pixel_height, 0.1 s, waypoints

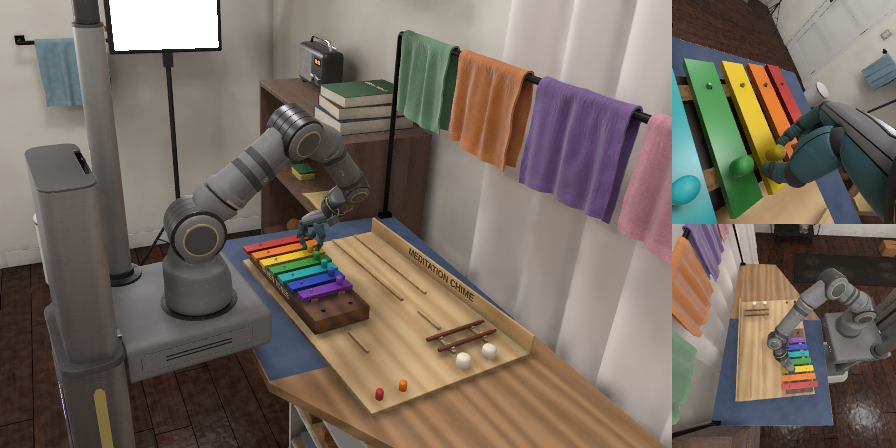R -31 751 1399, 0 100 0, -86 0 51, 13, tips 13 21 104, 13 58 105, 6 37 59. Base. Camera 838, 2 44 90, 100 -4 0

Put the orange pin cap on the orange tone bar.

R310240102501501500501t500500500i500499500m500499501 B501500500
